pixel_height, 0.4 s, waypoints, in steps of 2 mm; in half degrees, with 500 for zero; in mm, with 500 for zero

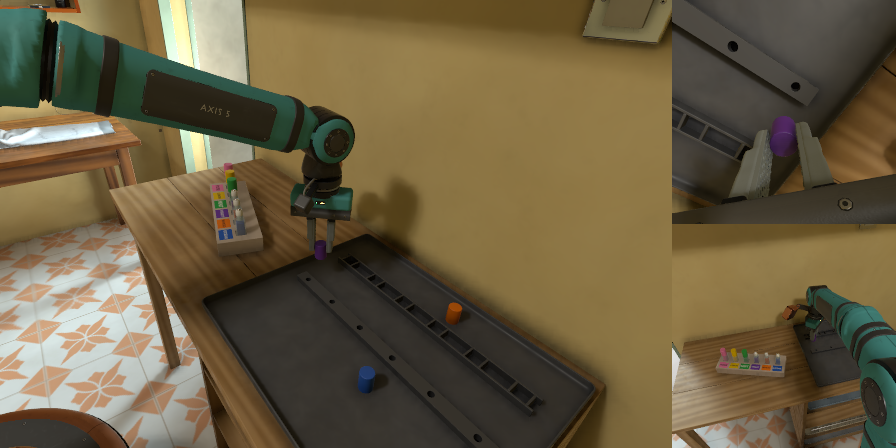R -10 423 626, 1 100 0, -99 1 11, 23. Camera 1278, 2 51 86, 100 -5 0

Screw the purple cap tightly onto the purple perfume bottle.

R287200457499396501495
